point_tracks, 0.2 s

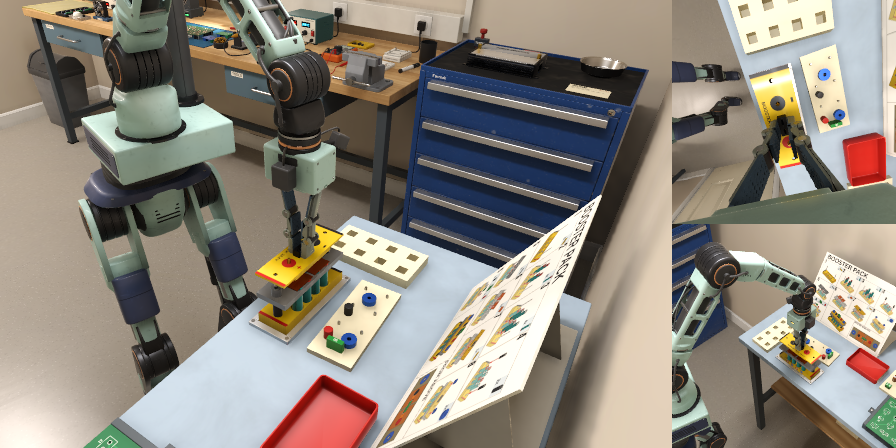R -59 32 848, -3 83 56, 84 32 -44, 13. Base. Camera 1488, 3 -83 -56
0: (299.3, 180.0, 0.781)
1: (292.4, 238.7, 0.856)
2: (308.2, 245.3, 0.841)
base: (0.000, 0.000, 0.000)

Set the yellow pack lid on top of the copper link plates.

0: (300.6, 183.6, 0.783)
1: (294.2, 242.1, 0.856)
2: (307.3, 247.8, 0.845)
